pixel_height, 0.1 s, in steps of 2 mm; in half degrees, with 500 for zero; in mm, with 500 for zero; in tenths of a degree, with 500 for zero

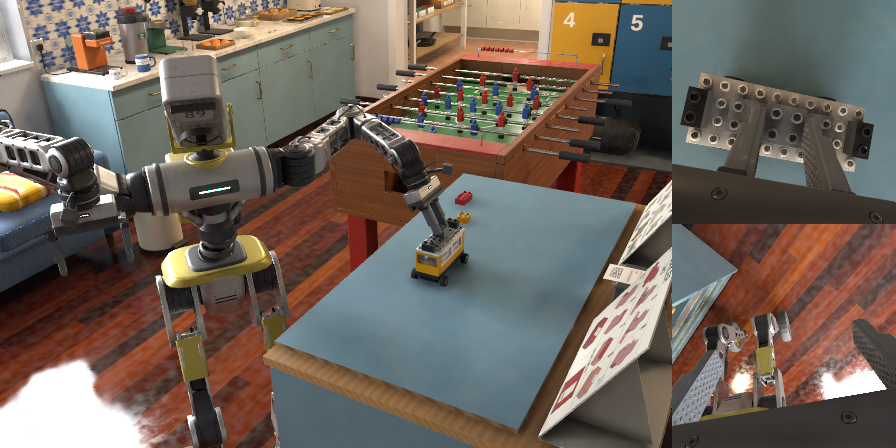R -486 601 1087, 0 100 0, -94 0 -34, 110. L 224 782 1510, 40 88 -26, -55 0 -84, 30. Base. Camera 1743, -2 45 89, 100 5 0

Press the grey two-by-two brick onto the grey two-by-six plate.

L439227478500500500470 B500500500
